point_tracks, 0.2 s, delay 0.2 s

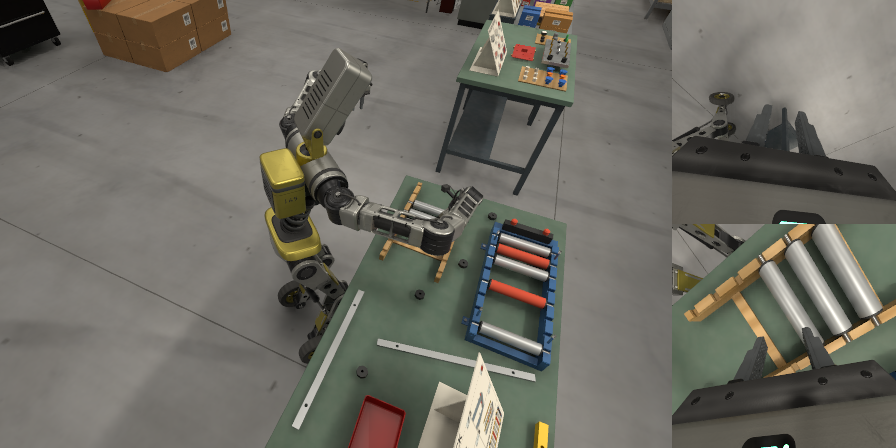R 388 0 1400, -27 42 87, 74 -49 46, 50. L 107 -595 1883, -1 67 75, 95 -23 23, 34. Base. Camera 1155, 2 -67 -74
0: (455.1, 208.8, 1.295)
1: (431.9, 227.6, 1.383)
2: (443.1, 218.6, 1.416)
10: (357.5, 83.8, 1.793)
11: (361.0, 105.3, 1.889)
12: (351.2, 107.0, 1.876)
base: (0.000, 0.000, 0.000)

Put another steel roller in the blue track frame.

0: (448.0, 198.0, 1.342)
1: (426.8, 220.5, 1.417)
2: (432.3, 209.0, 1.459)
10: (357.5, 83.9, 1.794)
11: (361.0, 105.3, 1.889)
12: (351.2, 107.0, 1.877)
